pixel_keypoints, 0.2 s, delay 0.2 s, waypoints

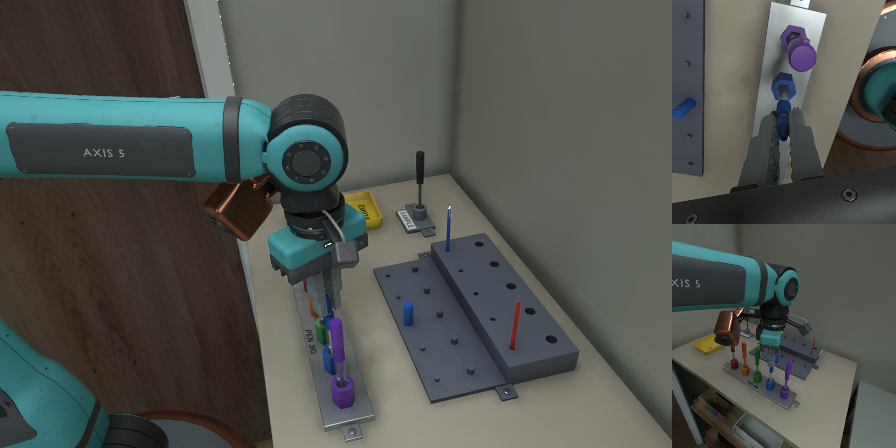R -12 100 686, 9 82 56, -80 39 -45, 11. Camera 597, -8 -83 -56

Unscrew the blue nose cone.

R481500501493605505486625496
